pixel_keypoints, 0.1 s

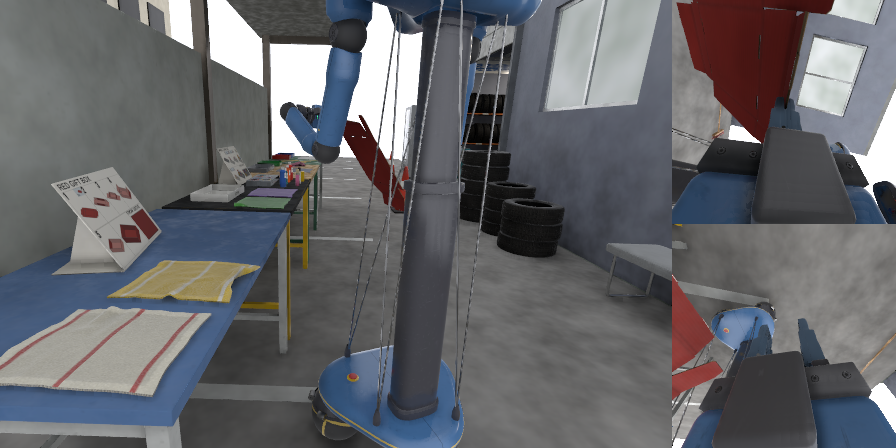R 503 -214 1770, -3 96 27, 93 -7 36, 40. L 11 -447 1551, 91 4 41, 14 -97 -21, 2. Base. Camera 1232, 3 -97 -26

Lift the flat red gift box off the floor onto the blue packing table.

L474338502500340501500344500 B500500500
